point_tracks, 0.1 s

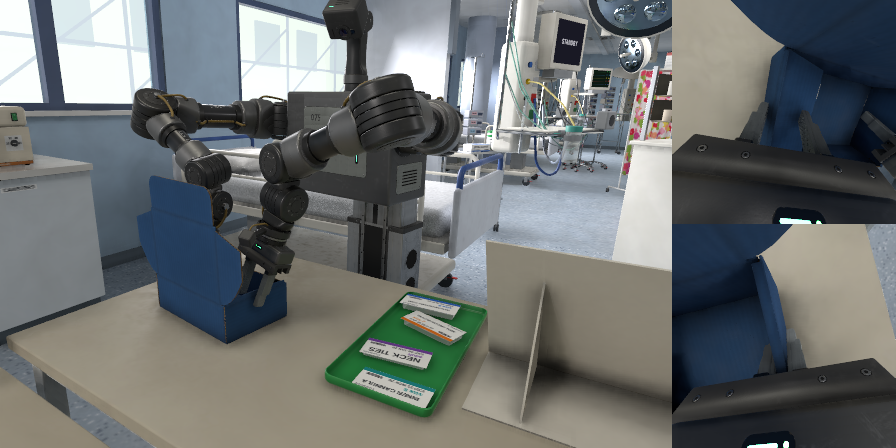R -352 150 1060, -27 96 -4, -76 -19 62, 9. L -173 143 911, -35 92 20, -73 -40 55, 43. Base. Camera 459, 2 -96 -27
0: (201.1, 237.7, 1.065)
1: (190.4, 288.1, 1.051)
2: (183.5, 284.7, 1.069)
10: (268.9, 239.5, 0.887)
11: (240.7, 285.6, 0.928)
12: (260.1, 300.6, 0.893)
base: (0.000, 0.000, 0.000)

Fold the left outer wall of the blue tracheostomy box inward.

0: (202.1, 241.1, 1.068)
1: (189.4, 291.0, 1.052)
2: (183.2, 287.8, 1.068)
10: (264.4, 243.0, 0.899)
11: (238.9, 293.0, 0.929)
12: (258.5, 304.9, 0.891)
